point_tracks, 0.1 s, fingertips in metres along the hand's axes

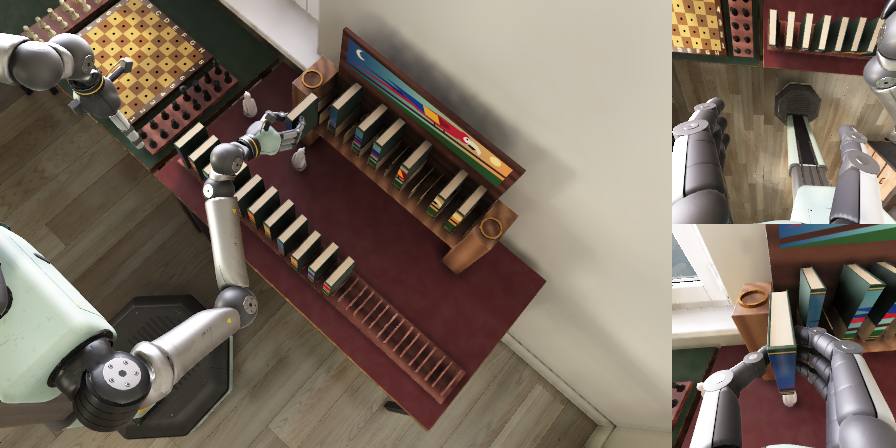R -115 -268 1390, 61 -50 61, 73 66 -19, 19, tips 0 -20 144, 23 17 146, 0 17 146, -23 17 146. L -475 -219 1138, -6 30 95, 74 65 -16, 126, tips 0 76 145, 23 -74 147, 0 -74 147, -23 -74 147. Base. Camera 1552, 6 -30 -95
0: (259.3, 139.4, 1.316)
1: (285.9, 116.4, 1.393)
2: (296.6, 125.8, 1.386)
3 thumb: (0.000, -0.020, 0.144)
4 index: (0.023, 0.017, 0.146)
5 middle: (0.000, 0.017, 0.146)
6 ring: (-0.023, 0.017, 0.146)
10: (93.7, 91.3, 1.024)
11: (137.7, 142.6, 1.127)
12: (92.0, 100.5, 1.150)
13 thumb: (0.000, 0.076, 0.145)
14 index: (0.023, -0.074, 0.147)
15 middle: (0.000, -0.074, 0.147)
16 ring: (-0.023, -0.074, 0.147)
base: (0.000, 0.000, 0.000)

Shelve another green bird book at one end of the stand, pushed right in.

0: (262.3, 136.3, 1.319)
1: (290.8, 115.1, 1.394)
2: (297.4, 121.0, 1.390)
3 thumb: (0.000, 0.003, 0.134)
4 index: (0.023, 0.004, 0.142)
5 middle: (0.000, 0.004, 0.142)
6 ring: (-0.023, 0.004, 0.141)
10: (93.8, 91.3, 1.024)
11: (137.7, 142.6, 1.127)
12: (91.9, 100.5, 1.150)
